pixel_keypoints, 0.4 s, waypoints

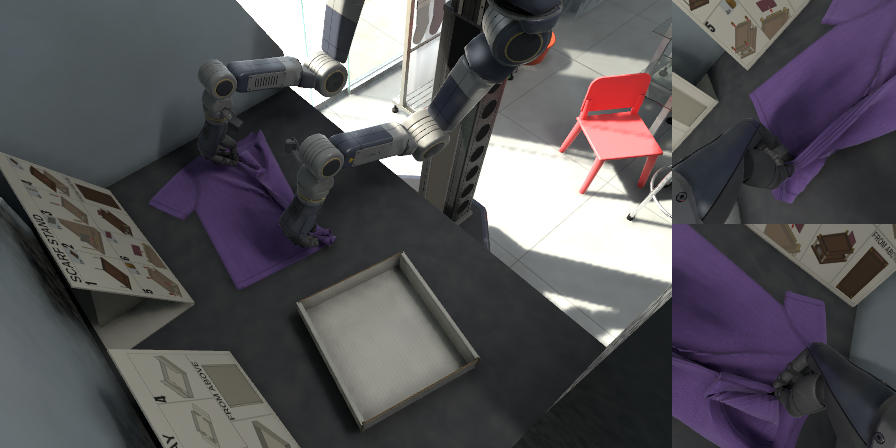R -263 -161 1288, 38 36 85, -78 62 8, 0, tips 15 39 122, 22 47 125, 4 46 125, -13 47 122, -27 49 110. L -62 17 1143, 30 41 86, 78 -62 2, 0, tips 15 -38 125, 19 -52 126, 3 -51 126, -12 -47 122, -27 -49 110. Base. Camera 1738, -4 -58 -82

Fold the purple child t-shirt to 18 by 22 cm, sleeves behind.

R373358493404391493398398494t505530484i497481490m501491495r500500500l500500500 L454465498476499499469507498t502481493i500514494m501506497r500500500l500499500 B500500500
